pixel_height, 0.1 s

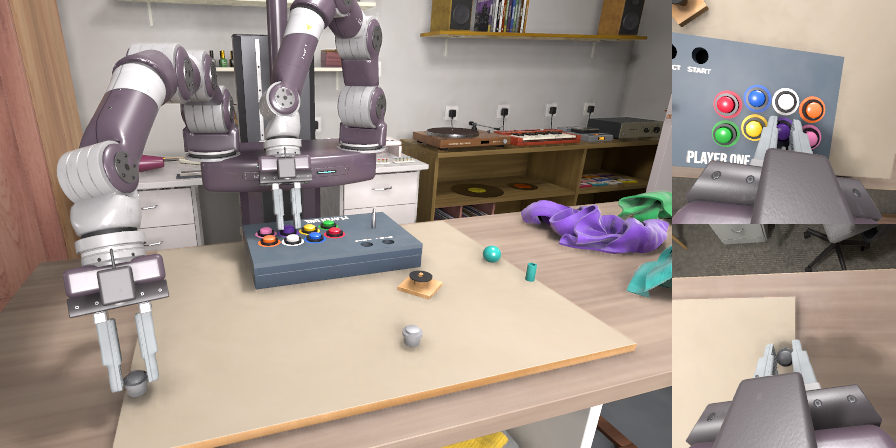R -219 313 381, 21 89 -40, -89 1 -45, 24. L -88 273 748, 8 93 -35, -97 0 -22, 20. Base. Camera 353, 0 34 94, 100 0 0

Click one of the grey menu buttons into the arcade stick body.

R133372040500500500476 L288222081500500500480 B500500500
